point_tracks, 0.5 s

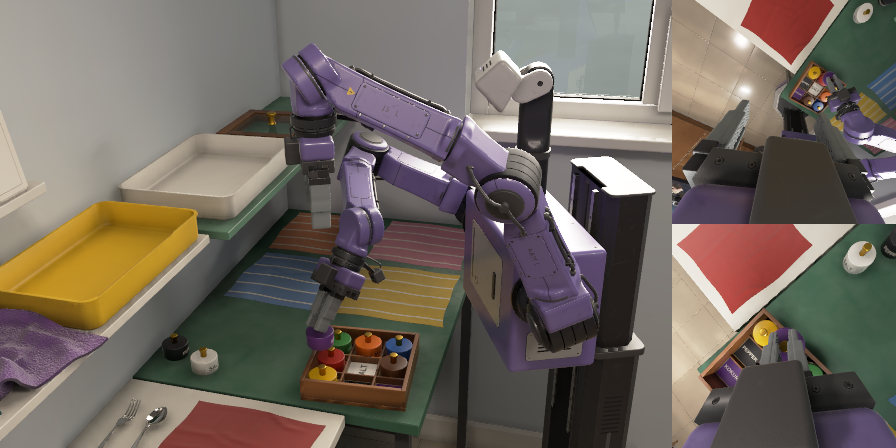R -36 195 1535, -41 91 1, -65 -30 70, 14. L -28 -26 1225, 3 91 41, -11 -40 91, 94. Base. Camera 1709, -3 -91 -41
0: (342.0, 266.7, 1.534)
1: (322.4, 325.8, 1.523)
2: (311.4, 319.1, 1.547)
10: (313.4, 132.9, 1.176)
11: (313.6, 192.8, 1.277)
12: (320.4, 220.9, 1.174)
base: (0.000, 0.000, 0.000)

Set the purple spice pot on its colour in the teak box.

0: (385.2, 277.7, 1.490)
1: (368.8, 339.3, 1.476)
2: (360.1, 335.9, 1.488)
10: (313.5, 132.9, 1.176)
11: (313.6, 192.8, 1.277)
12: (320.4, 220.9, 1.174)
base: (0.000, 0.000, 0.001)
